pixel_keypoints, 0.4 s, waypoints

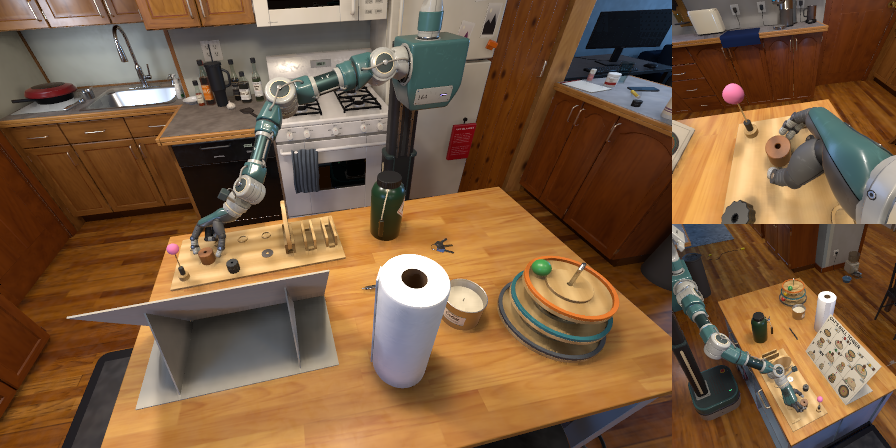R -382 81 908, -11 99 1, -97 -11 20, 55, tips 15 11 124, 23 80 125, 6 80 125, -10 40 66, -21 39 60. Base. Camera 667, -4 -77 -64

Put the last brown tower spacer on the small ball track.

R376481501381543503363540500t500507500i500492500m500492500r500500500l500500500 B500500500
